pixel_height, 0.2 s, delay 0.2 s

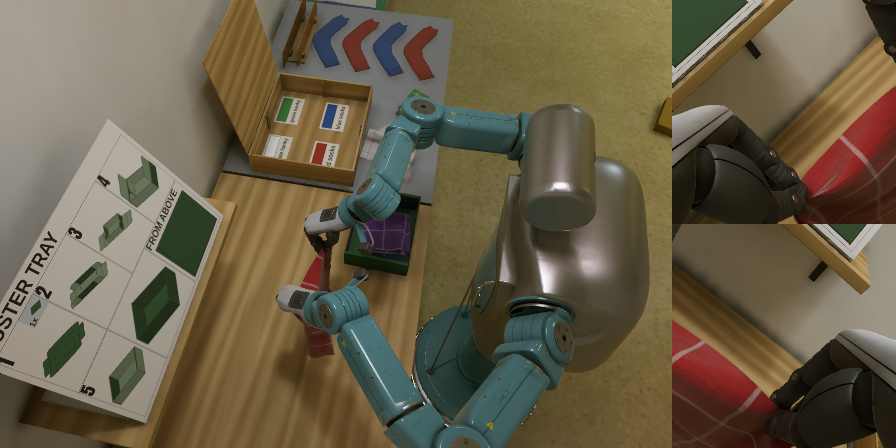R -33 978 534, -2 100 -7, -97 0 25, 0, tips 14 44 123, 22 50 126, 2 48 126. L -73 972 384, 5 99 11, 92 0 -38, 0, tips 16 -42 123, 22 -48 125, 6 -43 123. Base. Camera 1256, 0 85 52, 100 0 0

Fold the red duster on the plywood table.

Rt505526487i496479490m503490494 L301309284500500500501t503475487i497519491m499506496 B500500500
